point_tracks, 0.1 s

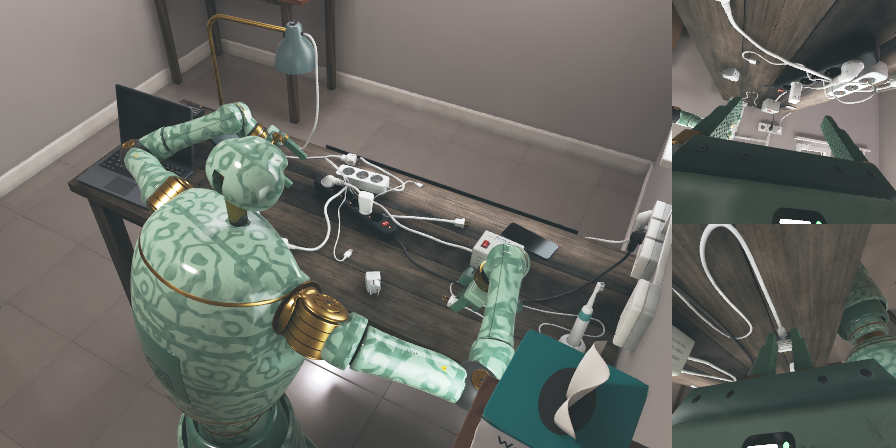R 294 189 1444, -35 51 79, -48 62 -62, 20. L -111 -149 1628, 74 61 29, 29 -67 68, 110. Base. Camera 2029, -2 -72 -70
0: (484.9, 279.7, 1.350)
1: (460.7, 295.8, 1.457)
2: (454.7, 307.5, 1.432)
10: (259.5, 139.1, 1.593)
11: (301.8, 153.6, 1.672)
12: (285.8, 182.9, 1.583)
base: (0.000, 0.000, 0.000)

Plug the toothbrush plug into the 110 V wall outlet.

0: (487.5, 273.5, 1.313)
1: (465.0, 290.0, 1.420)
2: (459.7, 294.6, 1.411)
10: (259.4, 139.1, 1.593)
11: (301.7, 153.6, 1.672)
12: (285.7, 182.9, 1.583)
